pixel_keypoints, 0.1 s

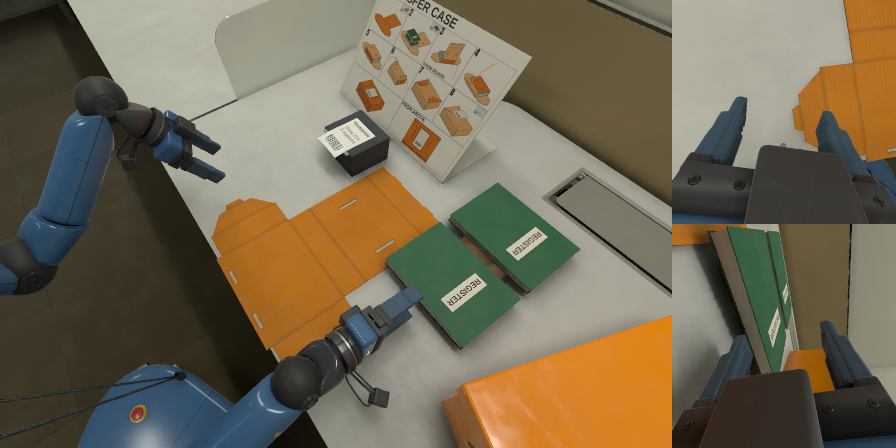R 124 140 609, 82 -43 38, 7 -59 -80, 72. L -258 -132 745, 55 30 78, 28 81 -52, 73. Base. Camera 1416, -3 -53 -85

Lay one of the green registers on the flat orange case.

R525671538571630533584599537 L326363500 B500500500
